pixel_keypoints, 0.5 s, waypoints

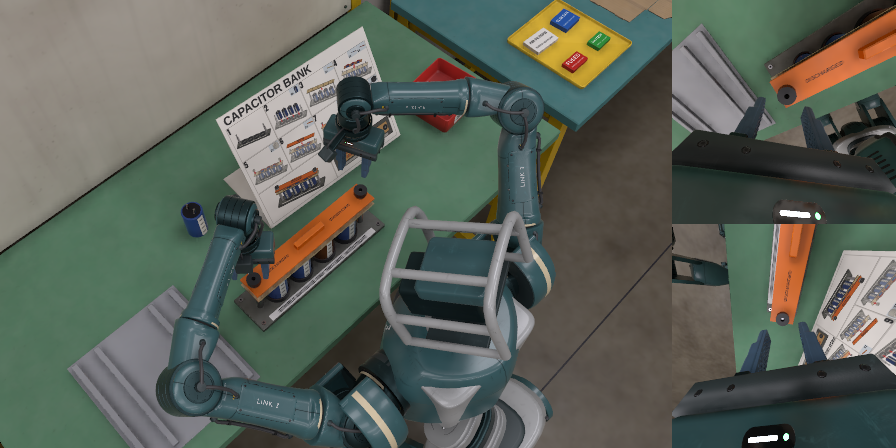R 36 -117 1418, 2 52 85, -92 -33 22, 40. L -171 97 1371, 0 53 84, 100 -3 2, 51. Base. Camera 1394, -1 -52 -85

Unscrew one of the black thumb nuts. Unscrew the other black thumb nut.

R525386553531452544518422554 L409529509430573508400575509 B500500500
